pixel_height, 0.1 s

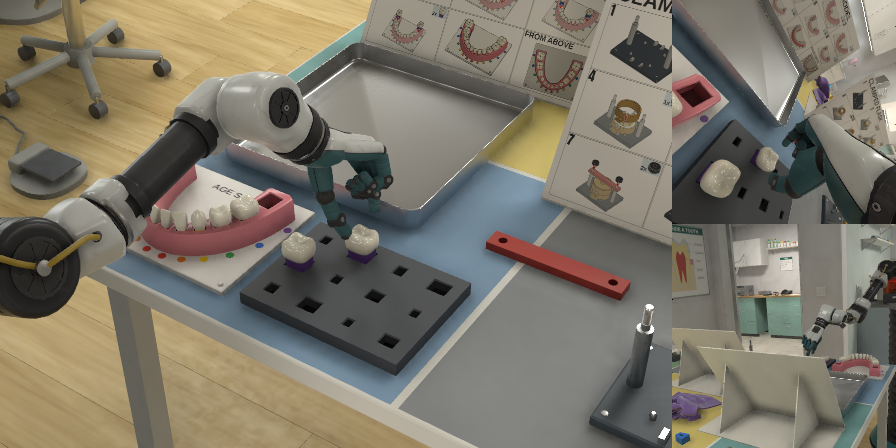R 9 804 1076, 28 94 -20, 58 0 81, 29, tips 15 16 124, 15 78 126, 6 44 74, -10 40 66, -21 39 60. Base. Camera 884, -1 60 80, 100 2 0

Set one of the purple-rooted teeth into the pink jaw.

R359215078500500499501t500500500i500500500m499500500l501500499 B500500500
